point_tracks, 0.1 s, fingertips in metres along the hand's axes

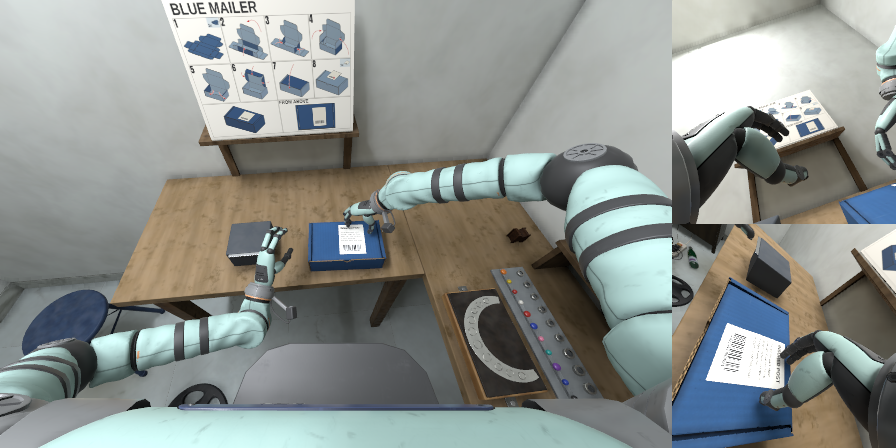R 69 10 704, 5 62 78, -89 -33 32, 55, tips 13 8 105, 17 74 106, 2 75 106. L -124 44 592, 39 -56 73, 19 83 53, 49, tips 13 -8 104, 18 -70 106, 4 -71 105. Base. Head 0 52. Camera 661, 0 -59 -81
0: (359.4, 197.8, 0.610)
1: (370.1, 230.5, 0.692)
2: (347.0, 222.1, 0.716)
3 thumb: (0.013, 0.008, 0.105)
4 index: (0.017, 0.074, 0.106)
5 middle: (0.002, 0.075, 0.106)
10: (254.3, 275.3, 0.504)
11: (289.2, 251.3, 0.610)
12: (280.8, 229.3, 0.573)
13 thumb: (0.013, -0.008, 0.104)
14 index: (0.018, -0.070, 0.106)
15 middle: (0.004, -0.071, 0.105)
base: (0.000, 0.000, 0.000)
head: (0.001, 0.906)

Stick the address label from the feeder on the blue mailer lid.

0: (374.1, 193.5, 0.587)
1: (384.2, 227.6, 0.670)
2: (356.8, 218.9, 0.693)
3 thumb: (0.013, 0.003, 0.104)
4 index: (0.017, 0.076, 0.106)
5 middle: (0.003, 0.077, 0.106)
10: (253.9, 275.4, 0.503)
11: (288.8, 251.4, 0.610)
12: (280.5, 229.3, 0.573)
